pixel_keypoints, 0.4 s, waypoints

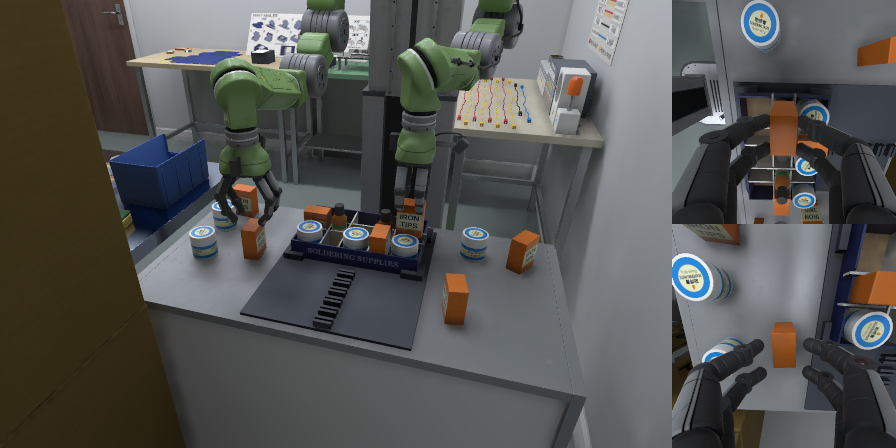R -172 -21 910, 1 87 50, 98 10 -19, 43, tips 18 -29 146, 18 29 146, -18 29 147, -18 -29 146. L 148 -44 883, 0 87 50, -30 48 -83, 26, tips 18 21 146, 18 -22 146, -18 -22 146, -18 21 146. Base. Camera 522, -1 -87 -50

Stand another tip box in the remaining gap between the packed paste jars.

R408402501399482502430487500t500500500i500500500m500500500r500500500 L579378500573470507575460493t500488496i500518494m500518494r500483494 B500500500
